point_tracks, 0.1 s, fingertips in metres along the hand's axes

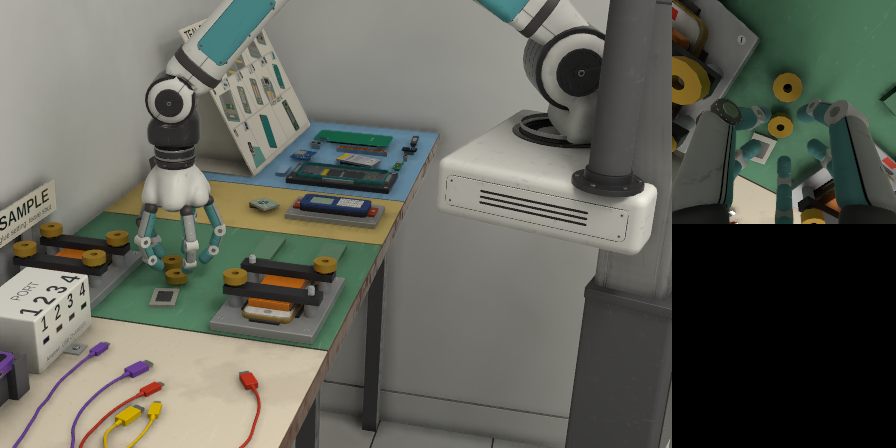R -242 49 1488, -3 93 38, 88 20 -42, 58, tips 0 -37 146, 35 -12 147, 22 30 147, -22 30 147, -35 -11 146. Base. Camera 654, 3 -93 -37
0: (175.4, 181.4, 1.442)
1: (157.7, 249.4, 1.504)
2: (199.1, 260.2, 1.471)
3 thumb: (0.000, -0.037, 0.146)
4 index: (0.035, -0.012, 0.147)
5 middle: (0.022, 0.030, 0.147)
6 ring: (-0.022, 0.030, 0.147)
7 little: (-0.035, -0.011, 0.146)
base: (0.000, 0.000, 0.000)

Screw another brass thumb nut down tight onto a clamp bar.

0: (175.6, 183.0, 1.443)
1: (157.8, 250.9, 1.505)
2: (199.1, 261.8, 1.472)
5 middle: (0.022, 0.030, 0.146)
6 ring: (-0.021, 0.030, 0.147)
